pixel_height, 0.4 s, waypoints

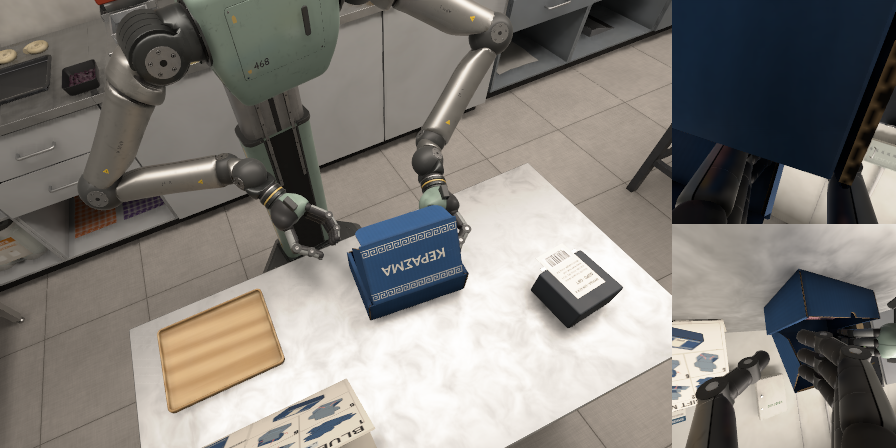R -107 742 500, 68 48 -55, 66 -7 75, 32, tips 0 -26 145, 23 23 147, 0 23 147, -23 24 147. L 170 760 485, 9 19 -98, 98 17 12, 0, tips 0 15 143, 23 1 144, 0 0 145, -23 -2 145. Base. Camera 867, -9 80 60, 99 11 0

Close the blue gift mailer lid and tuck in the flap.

R324256133511486515507t500497501i500504500m500504500r500504500 L448247104501500501500t500484493i500509495m500512493r500508496 B500500500
